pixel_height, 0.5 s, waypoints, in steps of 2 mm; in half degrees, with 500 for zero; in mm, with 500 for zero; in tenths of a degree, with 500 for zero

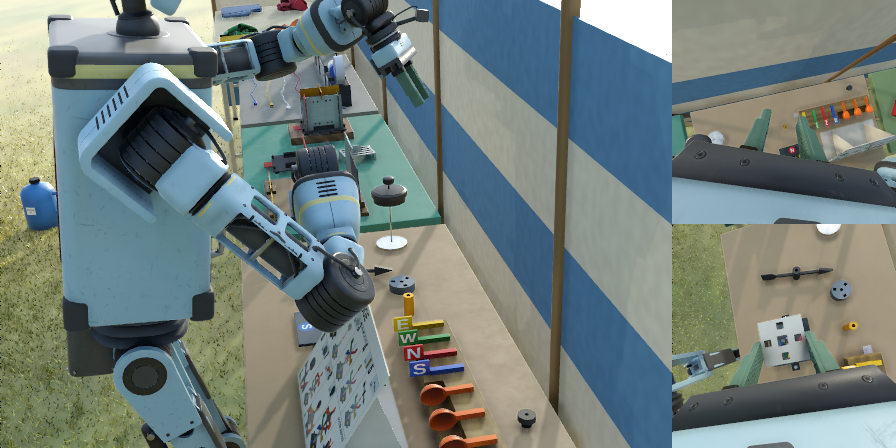R -84 707 1553, -6 87 50, 99 0 12, 57. L 131 470 1646, 47 87 -17, -32 -1 -95, 36. Base. Camera 1644, -3 41 91, 100 7 0

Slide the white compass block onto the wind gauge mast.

R322270426500500500492 L419096587
